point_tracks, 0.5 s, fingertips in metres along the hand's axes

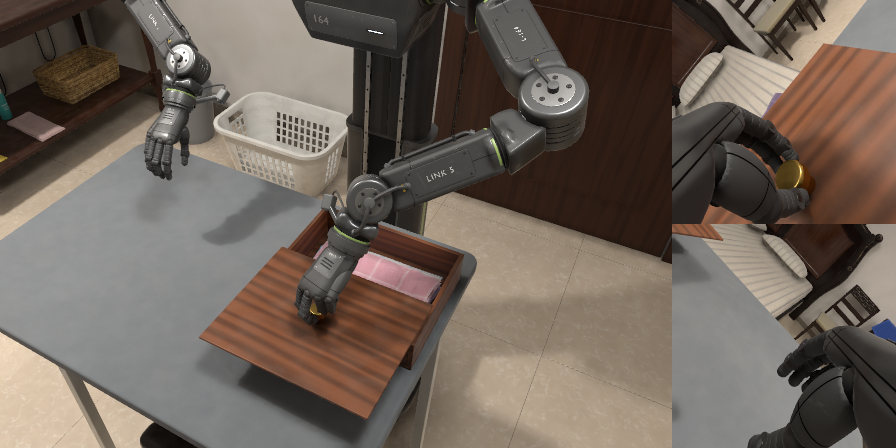R -319 -113 1181, -5 85 53, -32 49 -81, 53, tips 12 6 105, 18 72 105, 3 72 105, -11 72 102, -24 74 92. L -28 135 944, 0 75 66, 69 -47 54, 19, tips 13 -24 104, 20 -56 105, 5 -56 105, -8 -35 47, -18 -35 43. Base. Camera 848, 0 -75 -66
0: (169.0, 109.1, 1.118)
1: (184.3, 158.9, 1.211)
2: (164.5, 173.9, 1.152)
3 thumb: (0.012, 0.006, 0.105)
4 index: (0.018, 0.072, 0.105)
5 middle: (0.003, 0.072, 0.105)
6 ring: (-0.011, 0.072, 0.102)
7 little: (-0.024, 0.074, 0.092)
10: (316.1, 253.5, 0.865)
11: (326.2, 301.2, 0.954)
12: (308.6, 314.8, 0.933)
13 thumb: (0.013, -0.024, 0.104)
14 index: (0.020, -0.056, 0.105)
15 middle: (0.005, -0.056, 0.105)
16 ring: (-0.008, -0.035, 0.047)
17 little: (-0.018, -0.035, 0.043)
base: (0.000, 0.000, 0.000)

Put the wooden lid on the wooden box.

0: (169.0, 108.9, 1.118)
1: (184.3, 158.8, 1.211)
2: (164.5, 173.8, 1.152)
3 thumb: (0.013, 0.006, 0.105)
7 little: (-0.023, 0.074, 0.092)
10: (336.5, 227.8, 0.904)
11: (341.4, 277.9, 0.990)
12: (331.2, 285.7, 0.977)
13 thumb: (0.015, -0.050, 0.093)
14 index: (0.018, -0.042, 0.100)
15 middle: (0.005, -0.041, 0.099)
